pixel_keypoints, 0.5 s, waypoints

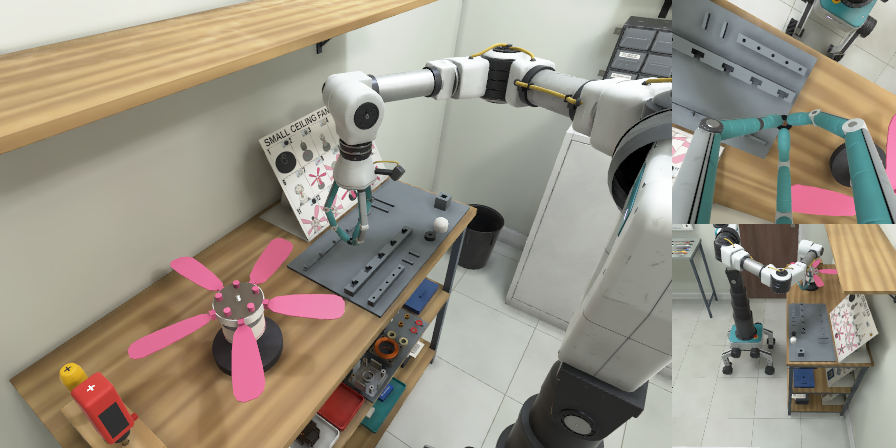R 36 29 900, 0 79 62, -65 47 -60, 9, tips 0 -9 199, 10 5 199, -11 6 199. Base. Camera 1544, 0 -79 -61

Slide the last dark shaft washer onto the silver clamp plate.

R422493357433564367424573371t500504499i494497498m507496498 B500500500
